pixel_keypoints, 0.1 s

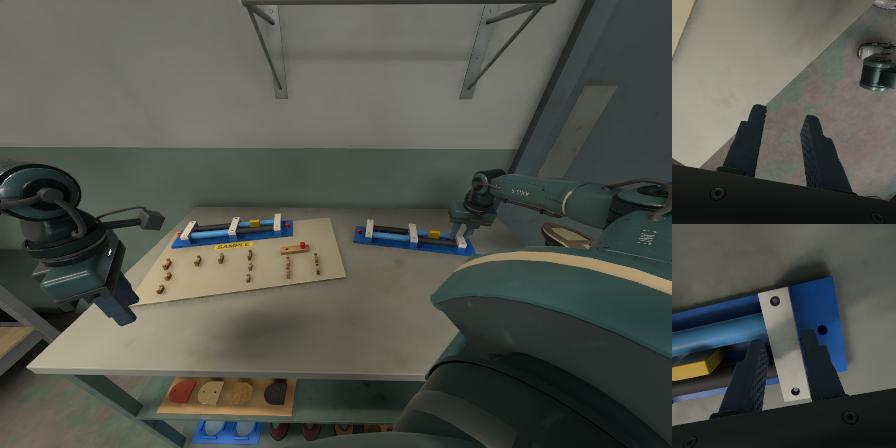R 400 36 725, 4 69 72, 98 11 -15, 29. L -338 135 363, -1 83 56, 51 48 -71, 30. Base. Head -40 34. Camera 1287, 0 -83 -56

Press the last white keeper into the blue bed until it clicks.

R637474499619515496626515502 E500500
